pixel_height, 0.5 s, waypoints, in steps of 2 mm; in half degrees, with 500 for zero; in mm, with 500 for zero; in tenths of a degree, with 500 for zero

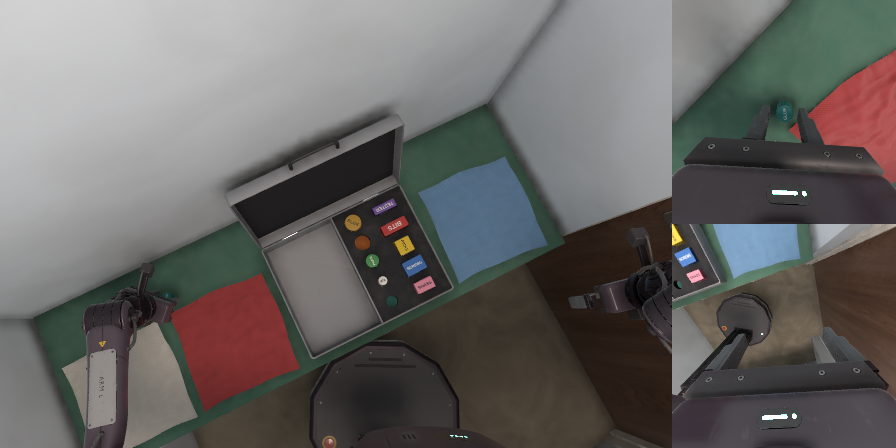R 503 976 44, 0 100 0, 97 0 24, 110. L -411 1267 47, 7 98 19, 94 -1 -34, 40. Base. Camera 2110, 0 98 18, 100 0 0

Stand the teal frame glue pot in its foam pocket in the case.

R605293567 L165297416500500500500 B500500500
